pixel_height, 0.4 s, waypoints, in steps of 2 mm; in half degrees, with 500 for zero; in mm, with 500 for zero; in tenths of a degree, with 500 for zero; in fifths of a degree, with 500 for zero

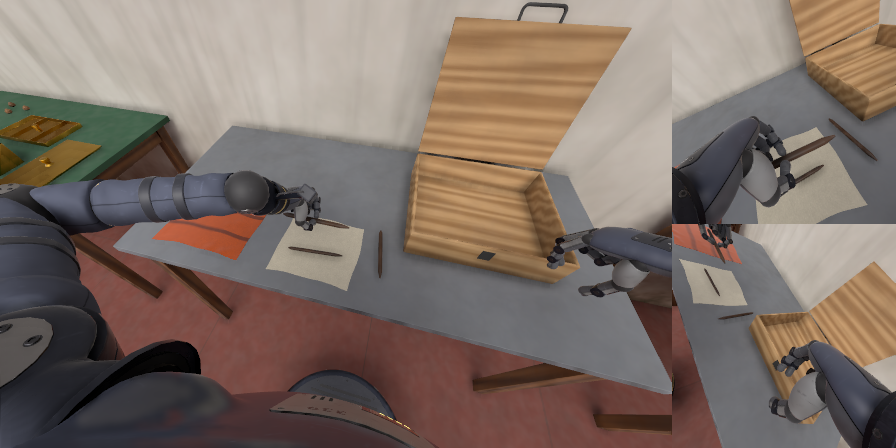R 411 384 187, 0 100 0, -34 0 94, 39, tips 15 20 124, 24 74 125, 6 74 125, -10 40 66, -22 39 60. L -51 468 375, 30 95 -8, -27 0 -96, 2, tips 18 -34 106, 18 -57 108, 7 -45 63, -10 -43 56, -22 -42 51. Base. Head 15 52. Camera 1439, 0 79 62, 100 0 0

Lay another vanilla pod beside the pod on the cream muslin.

R571274528500500500499t500500500i500500500m500500500r500499500l500500500 L315245430500500500498t501496497i501506496m500500500r500500500l501501500 B500500500 E500500
